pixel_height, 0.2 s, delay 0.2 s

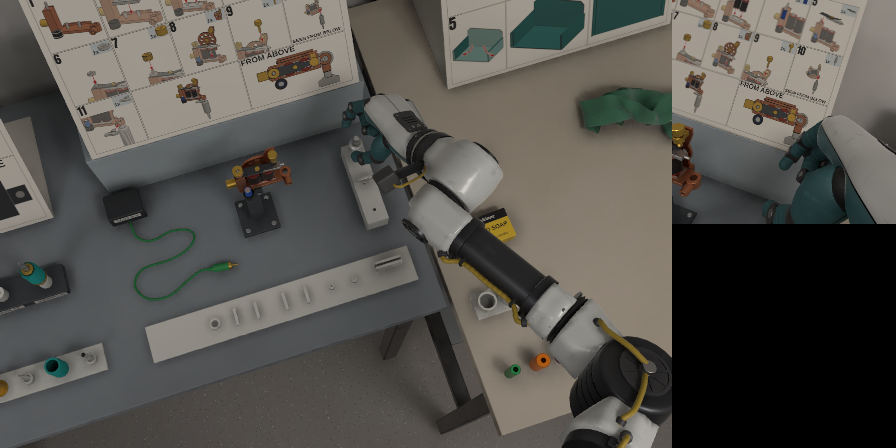R 25 1115 471, -49 87 8, -28 -24 93, 20, tips 14 22 125, 15 71 125, 6 43 74, -10 40 66, -21 39 59. Base. Camera 1327, 0 96 29, 100 0 0

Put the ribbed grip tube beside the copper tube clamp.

R365143180494533514501t500500500i500501500m500500500r500500500l500500499 B500500500
